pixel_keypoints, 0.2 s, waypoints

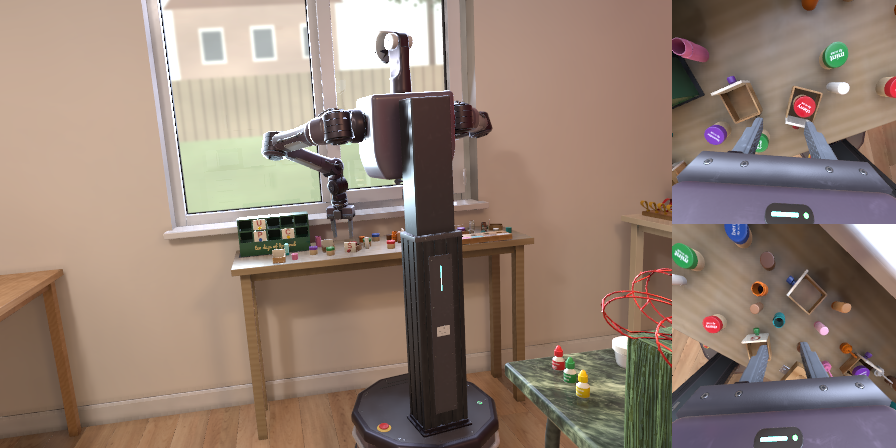R 343 -42 2143, 7 98 18, 67 -18 72, 46. L 30 43 2061, 11 96 28, 94 -1 -33, 59. Base. Camera 481, -7 -98 -17

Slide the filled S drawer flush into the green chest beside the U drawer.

R576443500573486500581482500 L508473498519516491501515496 B500500500
